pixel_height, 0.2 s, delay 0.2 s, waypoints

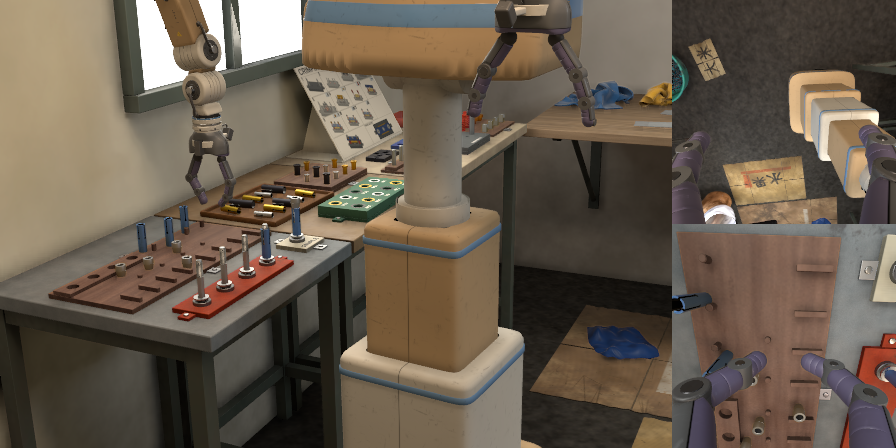R -278 540 1904, 0 100 0, 88 0 -47, 29, tips 0 -23 146, 0 23 147. L 231 226 1148, 0 100 0, -84 0 54, 126, tips 0 75 146, 0 -74 147. Base. Camera 641, -1 30 95, 100 3 0

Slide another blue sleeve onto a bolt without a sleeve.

R189193094501499501501t500500500i500500500 L529110415500500500500 B500500501
